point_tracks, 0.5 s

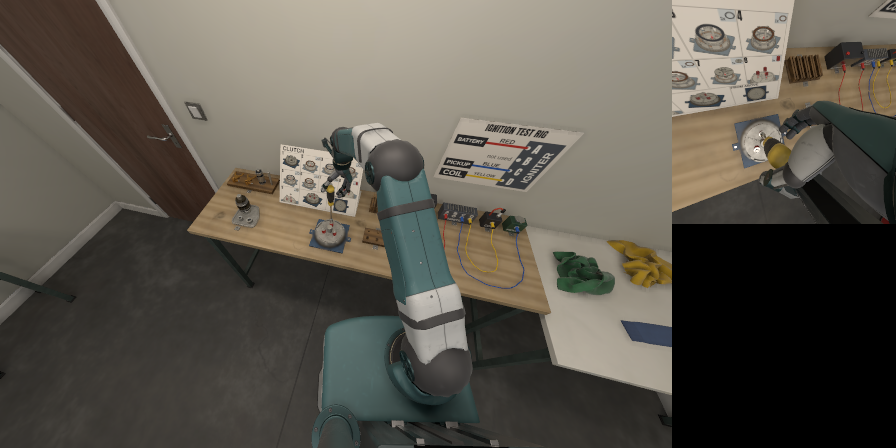R -16 -128 895, -56 65 51, 74 11 66, 66, tips 15 6 124, 24 87 125, 6 87 126. Base. Head 1 54. Camera 925, 0 -59 -81
0: (348.7, 167.4, 0.833)
1: (322.6, 188.5, 0.866)
2: (338.9, 193.0, 0.923)
3: (0.015, 0.006, 0.124)
4: (0.024, 0.087, 0.125)
5: (0.006, 0.087, 0.126)
base: (0.000, 0.000, 0.000)
head: (0.017, 0.943)

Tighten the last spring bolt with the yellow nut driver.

0: (332.2, 159.3, 0.861)
1: (328.8, 192.1, 0.855)
2: (331.4, 188.9, 0.937)
5: (0.006, 0.088, 0.125)
head: (0.015, 0.941)
